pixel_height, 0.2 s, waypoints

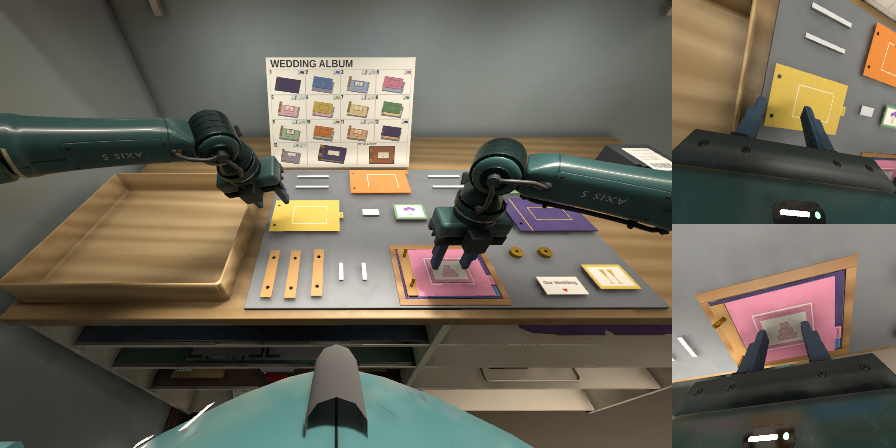R 217 398 309, 0 100 0, 100 0 1, 46. L -140 360 450, 18 89 42, 98 -20 0, 50. Base. Head 0 44. Camera 438, 0 69 72, 100 0 0

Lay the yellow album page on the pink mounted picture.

R442248066504500502500 L271199078 B500500500 E499500
